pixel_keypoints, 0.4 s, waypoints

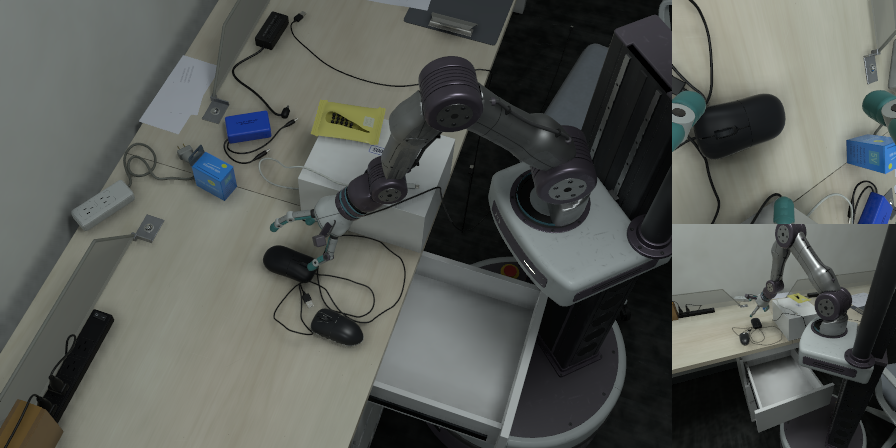R -67 25 1664, -68 44 59, -41 -89 19, 101, tips 0 -57 123, 50 29 123, -50 29 123. Camera 2280, -2 -53 -84

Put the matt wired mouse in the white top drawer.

R486496534457580533432492533t500500500i501500500m499500500
